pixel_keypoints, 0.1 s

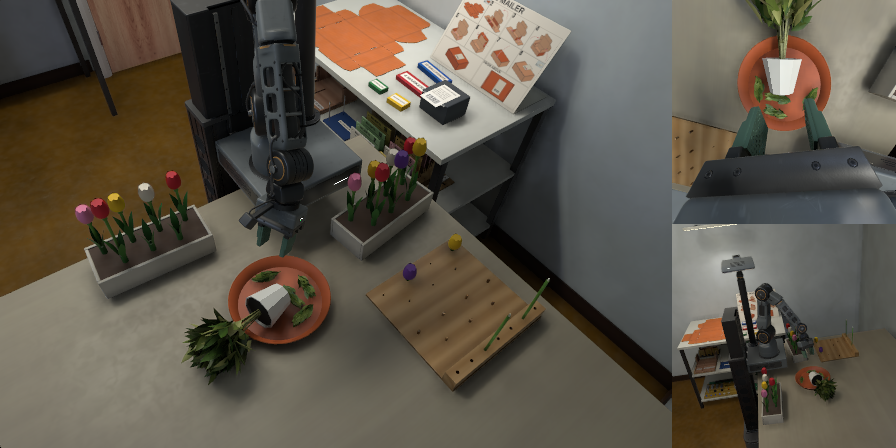R -133 43 1044, -23 84 50, -88 -40 26, 47. Base. Camera 1058, 5 -64 -77

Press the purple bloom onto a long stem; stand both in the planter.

R474467519476545518450527517 B500500500
